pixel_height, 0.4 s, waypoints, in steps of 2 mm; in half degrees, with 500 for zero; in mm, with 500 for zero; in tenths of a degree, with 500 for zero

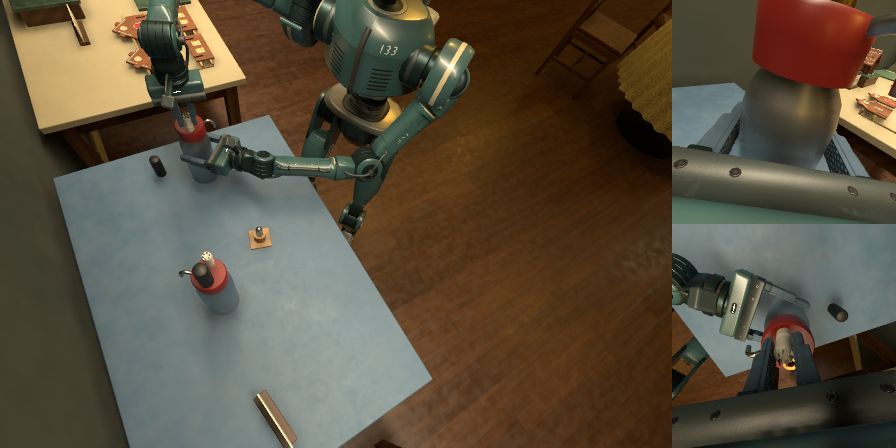R -270 654 601, 0 100 -1, -93 0 -37, 19. L -289 784 624, -96 8 26, 26 1 97, 79. Base. Camera 1768, 13 88 46, 99 -15 0

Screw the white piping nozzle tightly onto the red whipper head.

R186119557500500500511 L192146492500500500489 B500500500
